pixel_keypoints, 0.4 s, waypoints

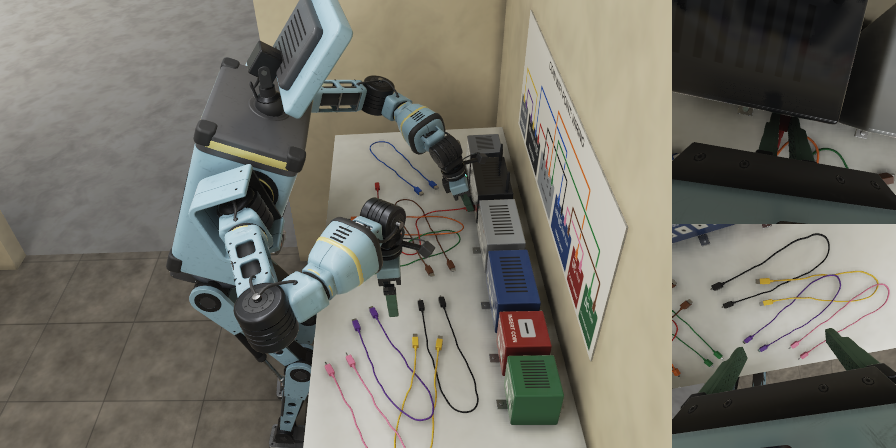R 124 147 1393, 15 76 63, -5 65 -76, 110. L 395 -56 1879, 44 70 57, -6 65 -76, 14. Base. Camera 2042, -9 -76 -65

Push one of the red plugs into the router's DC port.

R550538500555567500556631500 L618425500632477497631463503 B499500500
